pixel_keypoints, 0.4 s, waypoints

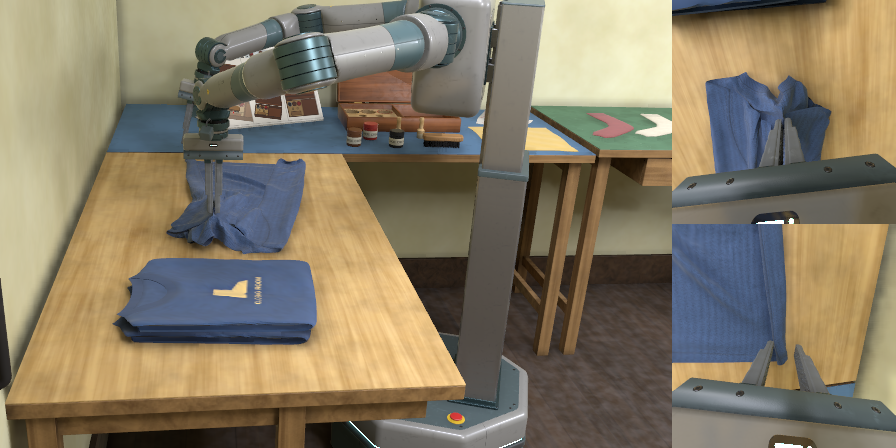R -406 -235 2233, -26 91 33, -97 -23 -11, 39. L -277 -39 1783, -5 93 37, -99 0 -13, 4. Base. Camera 710, 5 -93 -37

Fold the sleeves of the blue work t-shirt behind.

R377308527378371526359364528 L374386530371460530378460528 B502508537
